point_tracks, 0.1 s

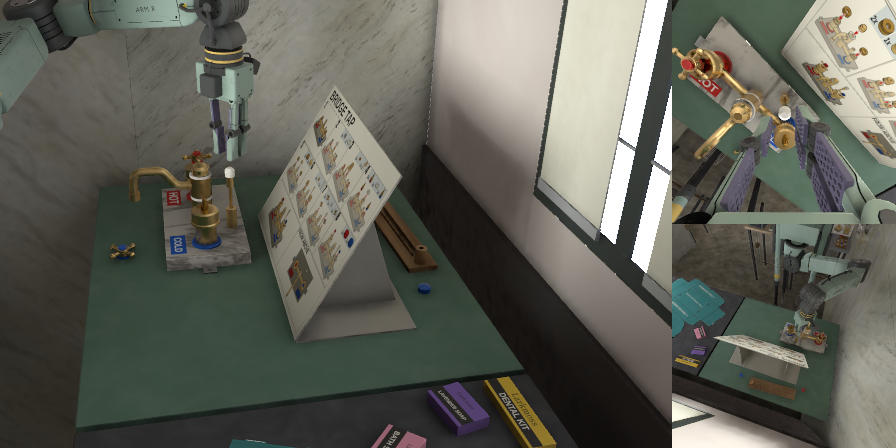R -189 -138 1359, -2 89 46, 85 26 -46, 26. Base. Camera 1456, 2 -89 -46
0: (224.0, 77.4, 1.303)
1: (216.8, 141.3, 1.370)
2: (237.4, 147.0, 1.348)
base: (0.000, 0.000, 0.000)

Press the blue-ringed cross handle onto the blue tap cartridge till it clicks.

0: (224.0, 77.4, 1.303)
1: (216.7, 141.4, 1.370)
2: (237.4, 147.1, 1.348)
